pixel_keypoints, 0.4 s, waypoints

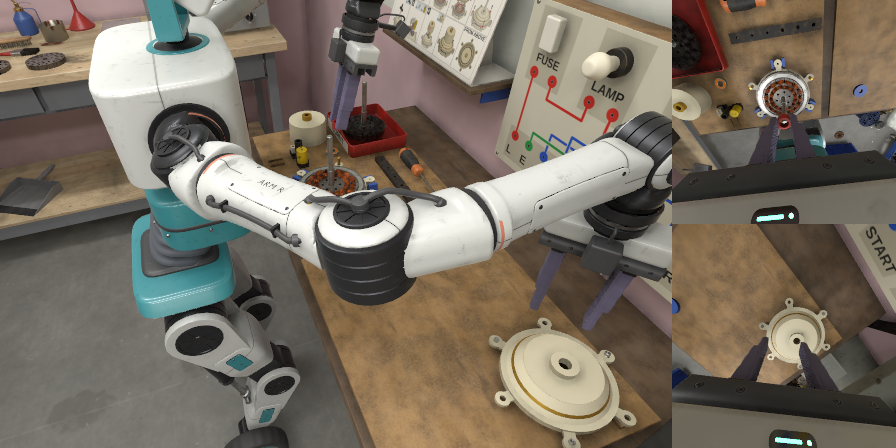R 319 119 587, 2 74 67, 87 32 -38, 58. L 6 -220 883, -20 78 60, 33 63 -70, 24. Base. Camera 649, -2 -74 -67

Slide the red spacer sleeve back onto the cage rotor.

R784571475719638483778679471 L514258501504347510501341491 B500500500
